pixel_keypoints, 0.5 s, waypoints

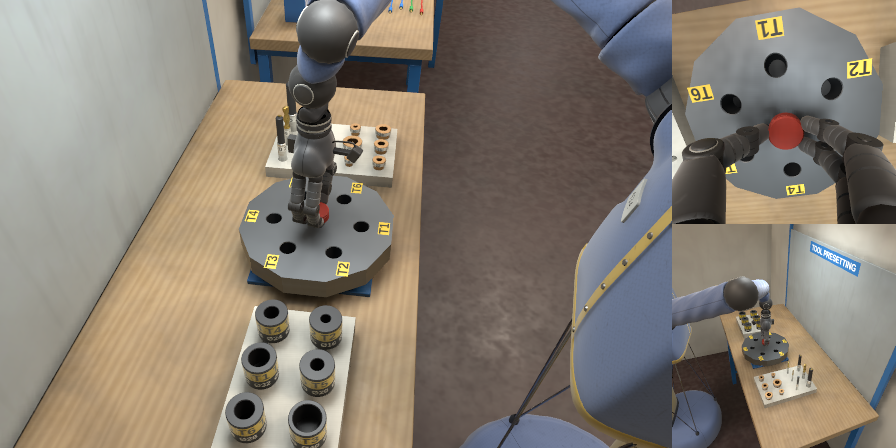R -37 -34 1035, 0 72 69, -34 65 -68, 37, tips 0 -30 176, 15 30 178, -15 30 178. Base. Camera 805, 0 -72 -70

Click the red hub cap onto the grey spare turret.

R478410513484473507477493517t500526490i500478493m500478493 B500500500
